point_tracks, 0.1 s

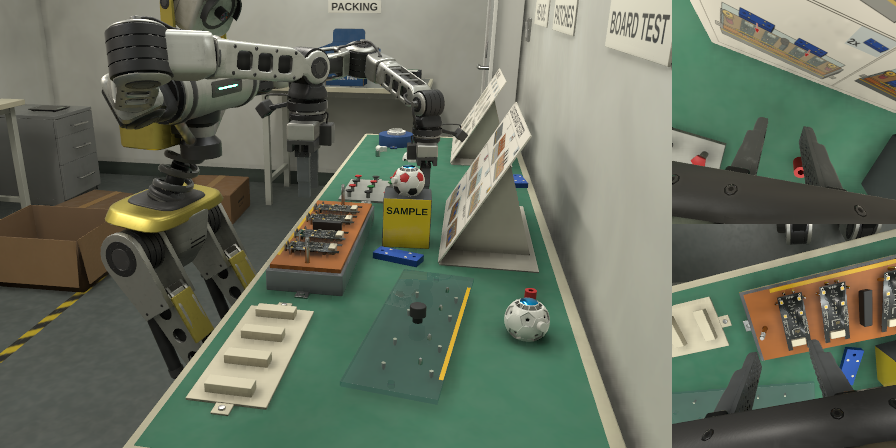R -49 -68 1123, 0 94 33, 19 -33 93, 51. L 214 -83 1524, 0 94 34, -7 34 -94, 35. Base. Camera 1291, 0 -94 -33
0: (306.8, 117.8, 1.083)
1: (302.9, 190.3, 1.090)
2: (311.9, 179.6, 1.156)
10: (425.7, 140.0, 1.484)
11: (424.0, 192.1, 1.499)
12: (422.7, 185.6, 1.550)
base: (0.000, 0.000, 0.000)

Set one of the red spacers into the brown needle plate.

0: (306.6, 117.8, 1.083)
1: (302.8, 190.3, 1.090)
2: (311.9, 179.5, 1.156)
10: (424.4, 140.1, 1.483)
11: (422.7, 192.2, 1.498)
12: (421.4, 185.7, 1.549)
